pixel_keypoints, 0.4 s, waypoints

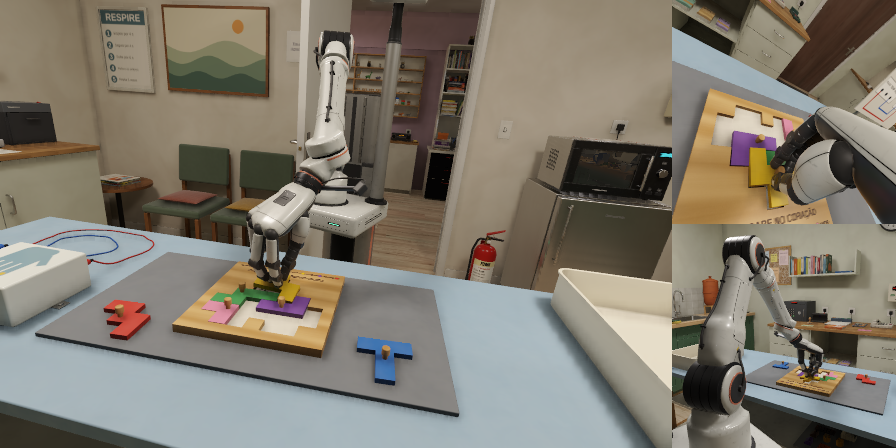R -122 109 723, -14 93 34, -64 18 -75, 3, tips 21 53 177, 34 78 179, 9 78 178, -14 58 86, -30 57 78. Base. Camera 404, 7 -94 -32

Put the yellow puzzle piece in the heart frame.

R444498509444575500439579507t502506499i499496499m500499500r500500500l501500500 B500500500
